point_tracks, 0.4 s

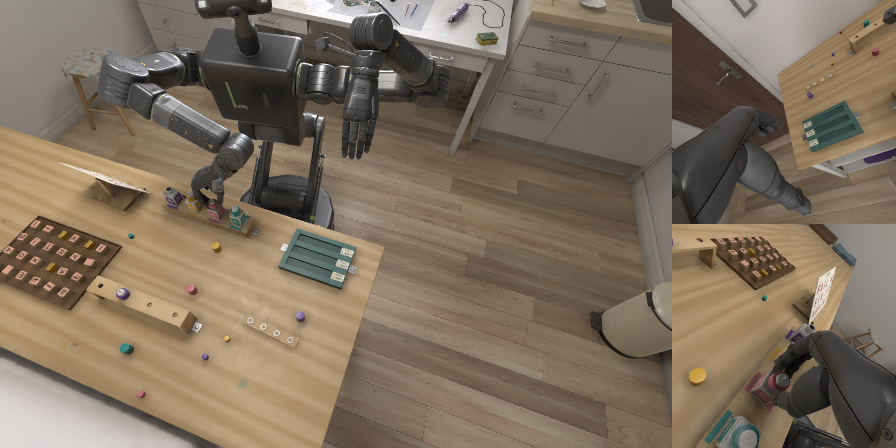R -364 -65 990, -5 61 79, -99 -13 4, 18, tips 15 28 125, 25 61 125, 6 62 125, -10 43 56, -22 42 50. L 37 -213 816, -3 55 84, 17 -82 54, 96, tips 15 12 123, 21 -106 124, 4 -106 125, -13 -107 122, -28 -104 102. Base. Camera 901, 2 -55 -84
0: (200.6, 171.0, 0.895)
1: (217.5, 201.9, 0.989)
2: (204.9, 200.1, 0.990)
3: (0.015, 0.028, 0.125)
4: (0.025, 0.061, 0.125)
5: (0.006, 0.062, 0.125)
6: (-0.010, 0.043, 0.056)
7: (-0.022, 0.042, 0.050)
10: (353.6, 91.9, 0.716)
11: (353.5, 119.5, 0.848)
12: (346.4, 152.0, 0.785)
13: (0.015, 0.012, 0.123)
14: (0.021, -0.106, 0.124)
15: (0.004, -0.106, 0.125)
16: (-0.013, -0.107, 0.122)
17: (-0.028, -0.104, 0.102)
base: (0.000, 0.000, 0.000)

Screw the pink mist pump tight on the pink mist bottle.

0: (199.9, 170.7, 0.897)
1: (218.6, 201.3, 0.991)
2: (204.2, 201.8, 0.988)
3: (0.015, 0.026, 0.125)
4: (0.025, 0.063, 0.125)
5: (0.006, 0.063, 0.125)
10: (353.9, 92.2, 0.716)
11: (353.6, 119.7, 0.848)
12: (346.5, 152.2, 0.785)
